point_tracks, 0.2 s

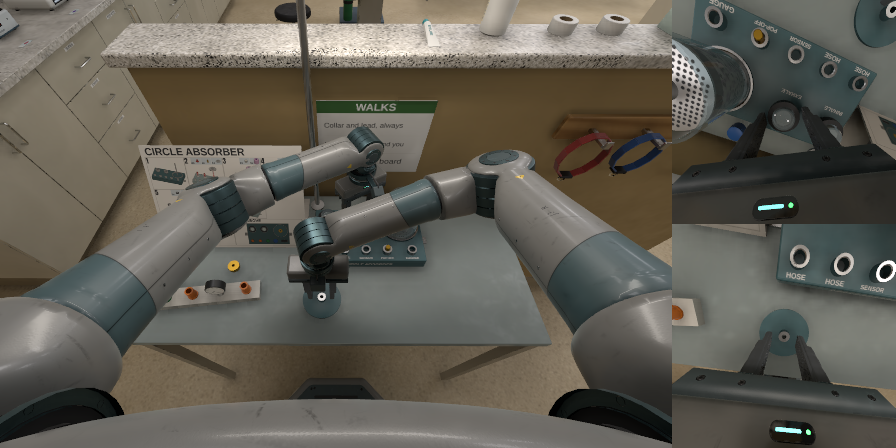R -38 178 733, 0 57 82, 100 0 0, 44. L 65 -22 845, 1 58 82, -86 42 -29, 66. Base. Head 0 55. Camera 750, 0 -57 -82
0: (318.0, 272.1, 0.635)
1: (307.8, 292.0, 0.733)
2: (332.7, 292.1, 0.733)
10: (359.2, 188.2, 0.747)
11: (344.3, 221.5, 0.833)
12: (368.7, 209.7, 0.857)
base: (0.000, 0.000, 0.000)
head: (0.002, 0.959)

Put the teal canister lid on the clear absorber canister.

0: (318.1, 272.1, 0.635)
1: (307.8, 291.9, 0.734)
2: (332.7, 292.1, 0.733)
10: (359.7, 188.9, 0.746)
11: (352.2, 225.1, 0.826)
12: (361.2, 206.9, 0.864)
